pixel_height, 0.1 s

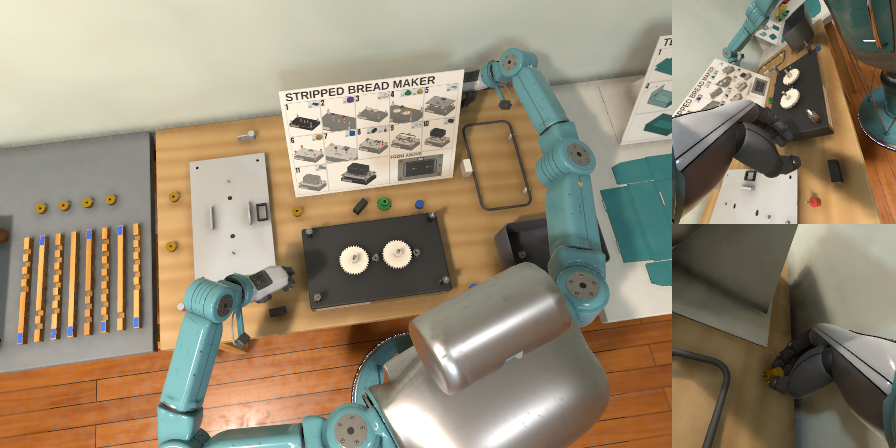R 325 1171 742, 0 100 0, -96 0 28, 11, tips 15 32 125, 24 58 126, 6 58 126. L -135 1052 198, -1 100 0, -79 0 -62, 26, tips 15 -27 124, 24 -67 126, 7 -68 125. Base. Camera 1195, 0 95 32, 100 0 0

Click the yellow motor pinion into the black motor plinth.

R454103024500500500489t501513497i499492498m500496498 L275290143500500500499t500500500i500500500m500500500 B500500500
